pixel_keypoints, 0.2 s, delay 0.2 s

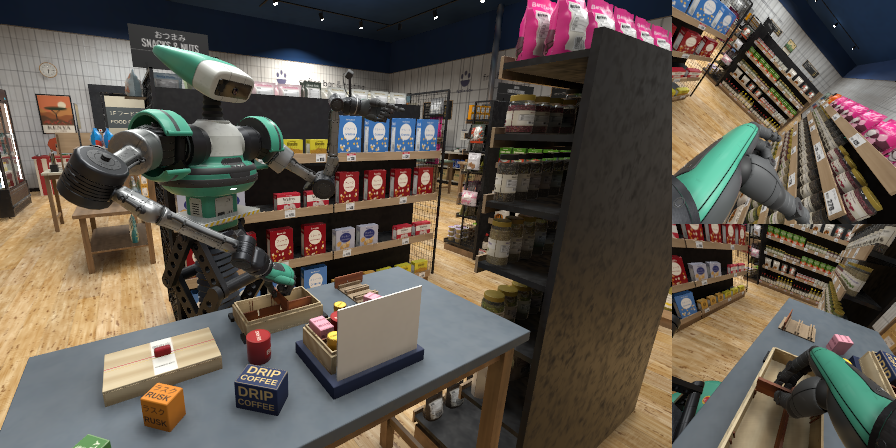R -168 199 983, -16 82 56, 86 -17 49, 0, tips 15 39 124, 23 54 125, 6 54 125, -10 42 56, -22 41 51. L 221 -419 1239, 88 26 -40, -45 17 -87, 72, tips 15 12 123, 15 -106 124, 6 -43 74, -10 -40 66, -21 -39 60. Base. Camera 518, 1 -97 -26

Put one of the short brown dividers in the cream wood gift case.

R444557501t501513495i499493497m500493496r500499500l501499500 L529321500557324504563329496t500500500i500500500m500500500r500500500l500500500 B500500500
